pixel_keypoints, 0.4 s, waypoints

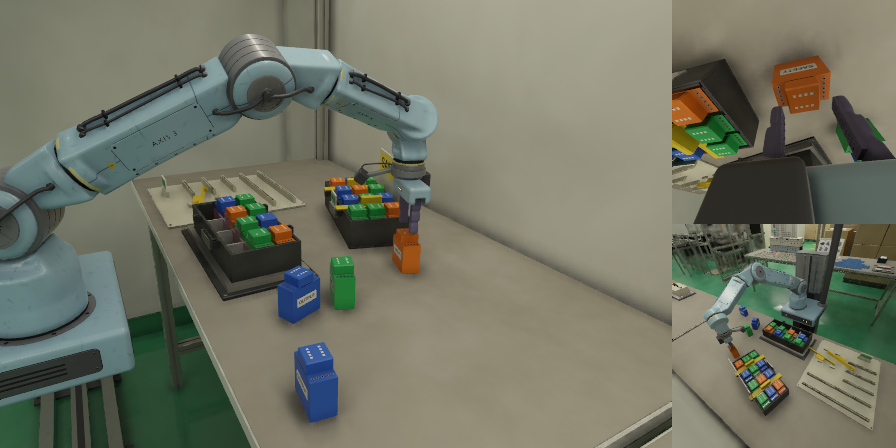R 140 -14 963, -1 93 37, 19 37 -91, 48. Base. Camera 441, 1 -93 -38

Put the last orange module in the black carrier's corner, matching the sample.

R571422506 B500500500
